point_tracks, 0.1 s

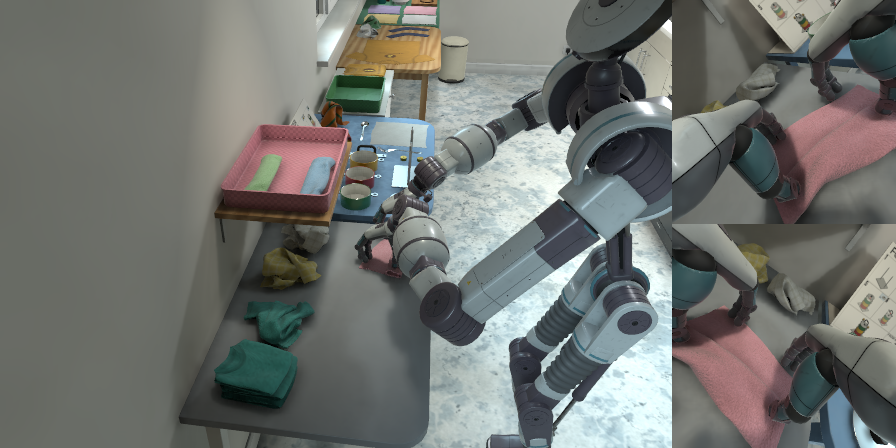R 207 28 1975, 8 84 54, -97 -4 22, 68, tips 22 14 153, 30 102 155, 5 102 155. L 147 115 1851, 8 85 52, 85 22 -49, 76, tips 21 -12 153, 30 -107 154, 6 -109 154. Base. Camera 1892, -1 -83 -56
0: (394.1, 201.1, 1.911)
1: (407.8, 231.6, 1.965)
2: (382.4, 230.4, 1.984)
3: (0.022, 0.014, 0.153)
4: (0.030, 0.102, 0.155)
5: (0.005, 0.102, 0.155)
10: (379.1, 227.3, 1.788)
11: (393.9, 262.5, 1.827)
12: (367.6, 255.0, 1.874)
13: (0.021, -0.012, 0.153)
14: (0.030, -0.107, 0.154)
15: (0.006, -0.109, 0.154)
base: (0.000, 0.000, 0.000)

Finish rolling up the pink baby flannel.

0: (394.3, 201.3, 1.911)
1: (407.9, 231.9, 1.965)
2: (382.3, 230.5, 1.985)
3: (0.022, 0.013, 0.153)
5: (0.005, 0.103, 0.155)
10: (379.4, 228.3, 1.789)
11: (392.2, 262.9, 1.832)
12: (369.7, 256.4, 1.872)
13: (0.022, -0.020, 0.154)
14: (0.030, -0.102, 0.154)
15: (0.005, -0.106, 0.154)
